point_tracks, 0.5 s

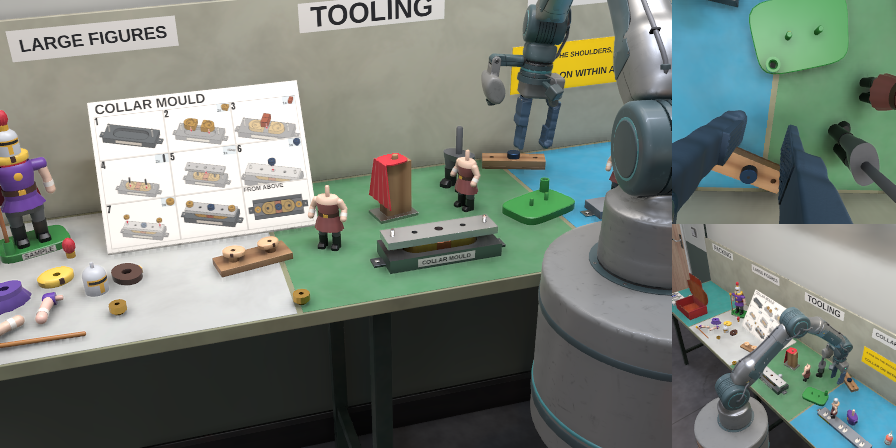R 398 -175 1615, -8 90 43, -99 -3 -12, 41. Base. Camera 691, -5 -89 -45
0: (531.7, 86.3, 1.563)
1: (534.8, 141.7, 1.618)
2: (507.3, 140.5, 1.611)
base: (0.000, 0.000, 0.000)

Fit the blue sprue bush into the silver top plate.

0: (517.4, 78.6, 1.665)
1: (520.8, 130.7, 1.721)
2: (494.9, 129.7, 1.714)
